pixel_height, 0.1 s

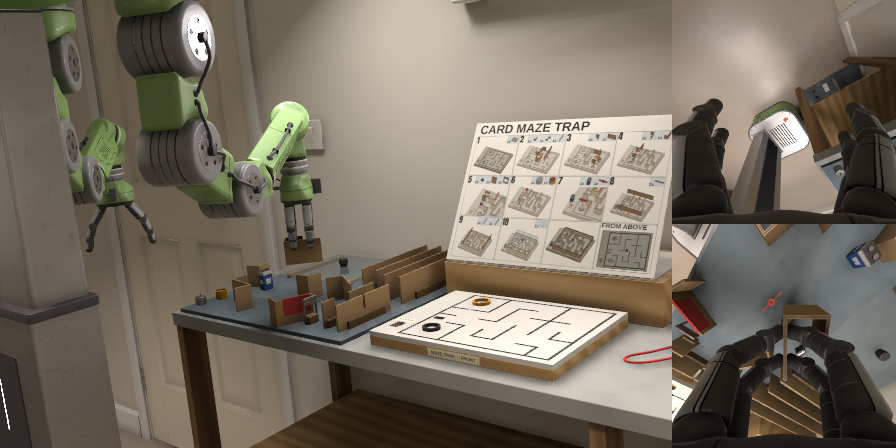R -106 327 1609, 0 100 1, -2 -1 100, 0, tips 18 -5 146, 18 8 146, -18 7 145, -18 -6 145. L -557 325 1834, 0 100 0, 97 0 23, 126, tips 18 74 147, 18 -74 147, -18 -74 147, -18 74 147. Base. Camera 462, -2 18 98, 99 10 0

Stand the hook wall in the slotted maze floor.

R323244134499489500500t500529480i500460470m500461471r500539470 L120240137500500500500 B500500500
